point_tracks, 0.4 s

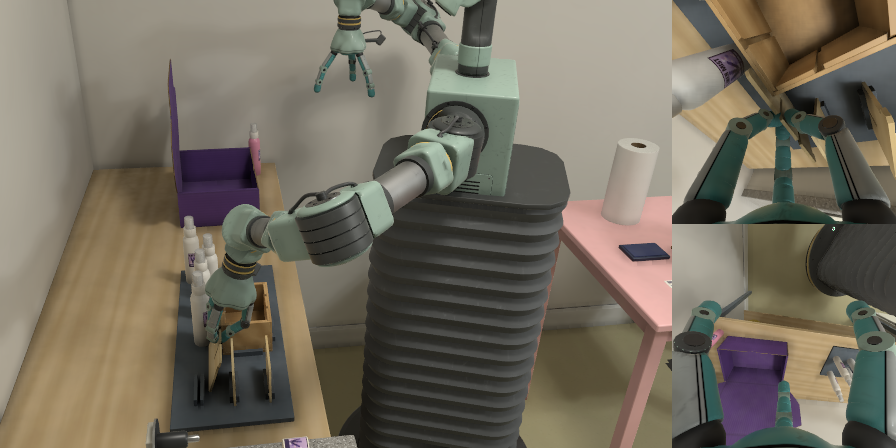R 29 -367 1791, -2 88 48, -20 46 -86, 142, tips 0 -82 147, 71 41 147, -71 41 147. L -226 213 1299, -31 85 42, 94 20 27, 0, tips 0 9 146, 5 -5 145, -5 -5 146. Base. Camera 905, 3 -88 -48
0: (347.6, 38.5, 1.734)
1: (351.7, 75.8, 1.861)
2: (340.2, 93.5, 1.721)
3: (0.000, -0.082, 0.147)
4: (0.071, 0.041, 0.147)
5: (-0.071, 0.041, 0.147)
10: (232.3, 282.9, 1.248)
11: (222.3, 334.7, 1.302)
12: (211.9, 333.1, 1.297)
13: (0.000, 0.009, 0.146)
14: (0.005, -0.005, 0.145)
15: (-0.005, -0.005, 0.146)
base: (0.000, 0.000, 0.000)

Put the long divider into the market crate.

0: (347.7, 38.5, 1.734)
1: (351.8, 75.8, 1.861)
2: (340.2, 93.5, 1.721)
10: (227.8, 252.5, 1.218)
11: (232.6, 308.8, 1.278)
12: (198.4, 304.4, 1.262)
13: (0.000, -0.023, 0.122)
14: (-0.029, 0.017, 0.109)
15: (0.030, 0.017, 0.108)
